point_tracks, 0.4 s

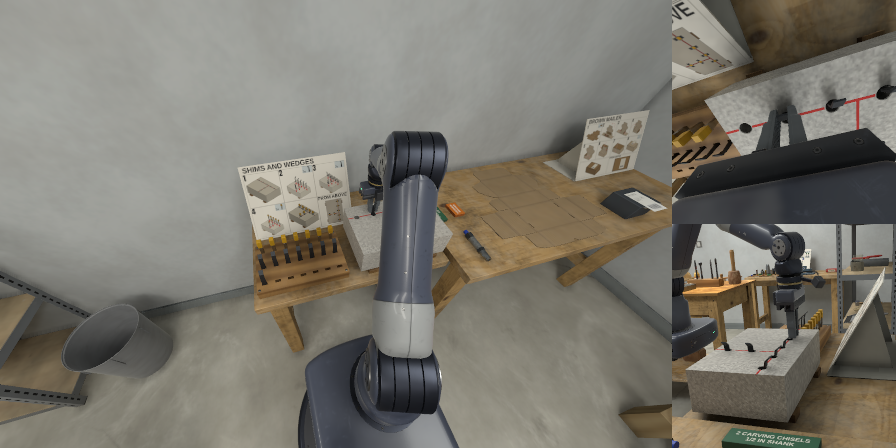R 141 -60 862, -1 67 74, 96 -19 18, 14. Base. Camera 699, 0 -68 -74
0: (376.2, 182.1, 0.774)
1: (367.7, 208.1, 0.859)
2: (375.8, 206.5, 0.865)
base: (0.000, 0.000, 0.000)

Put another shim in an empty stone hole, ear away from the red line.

0: (376.1, 182.1, 0.774)
1: (366.1, 208.4, 0.858)
2: (377.2, 206.3, 0.866)
